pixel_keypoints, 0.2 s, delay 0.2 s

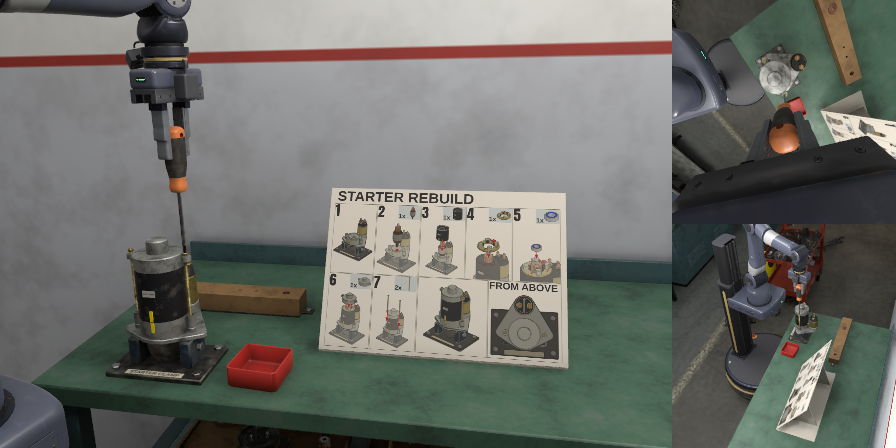R -250 -114 889, 2 96 27, 41 -25 88, 31. Camera 495, -2 -96 -27

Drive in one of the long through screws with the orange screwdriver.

R332266502325388515353385488
